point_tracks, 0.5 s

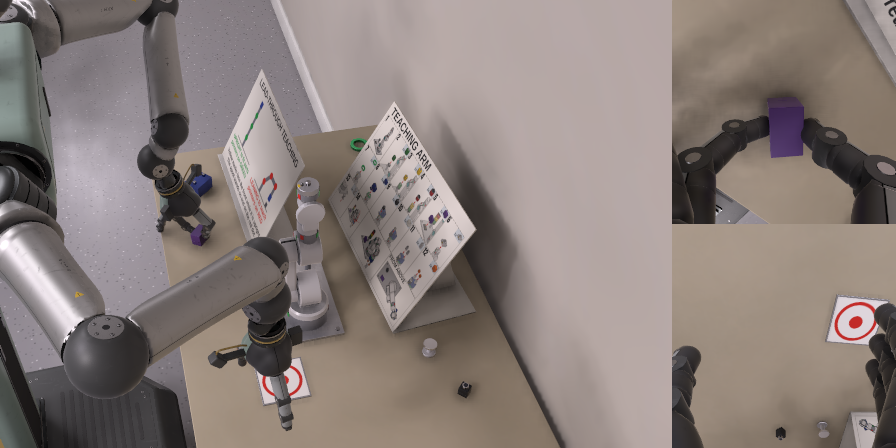R -112 275 1462, -3 70 71, -42 -65 63, 126, tips 0 -74 144, 23 72 147, 0 72 146, -23 72 147. L -311 16 1954, 26 62 74, 85 21 -47, 17, tips 0 19 143, 23 -92 138, 0 -16 145, -23 -95 136. Base. Camera 1432, 3 -71 -71
0: (266.9, 342.9, 1.376)
1: (285.5, 420.2, 1.416)
2: (253.3, 353.3, 1.508)
3: (0.000, -0.074, 0.144)
4: (0.023, 0.072, 0.147)
5: (0.000, 0.072, 0.146)
6: (-0.023, 0.072, 0.147)
10: (176.6, 195.8, 1.866)
11: (203.9, 232.0, 1.945)
12: (191.0, 228.4, 1.963)
13: (0.000, 0.019, 0.143)
14: (0.023, -0.092, 0.138)
15: (0.000, -0.016, 0.145)
16: (-0.023, -0.095, 0.136)
base: (0.000, 0.000, 0.000)

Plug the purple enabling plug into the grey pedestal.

0: (267.0, 342.8, 1.376)
1: (285.6, 420.0, 1.416)
2: (253.4, 353.4, 1.508)
3: (0.000, -0.074, 0.145)
10: (177.8, 191.0, 1.847)
11: (202.9, 226.6, 1.931)
12: (194.9, 224.7, 1.941)
13: (0.000, -0.012, 0.126)
14: (0.023, -0.087, 0.141)
15: (0.000, 0.031, 0.111)
16: (-0.023, -0.084, 0.142)
